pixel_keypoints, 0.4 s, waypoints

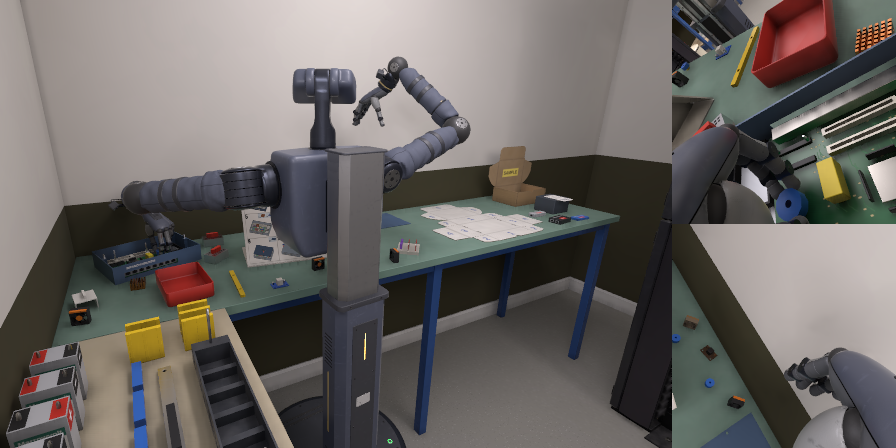R 124 -388 1483, -1 95 31, -84 -17 52, 96, tips 15 -12 123, 21 106 124, 4 106 125, -13 107 122, -28 104 102. L -620 90 1360, -1 95 31, -86 -16 48, 21, tips 17 -28 124, 24 -64 125, 6 -65 125, -10 -43 56, -22 -42 51. Base. Camera 547, 1 -95 -31

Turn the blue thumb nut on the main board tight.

R532299500t500500500 L320488500317537489332535512t500503500i500496500m500497500r500500500l500500500 B500500500
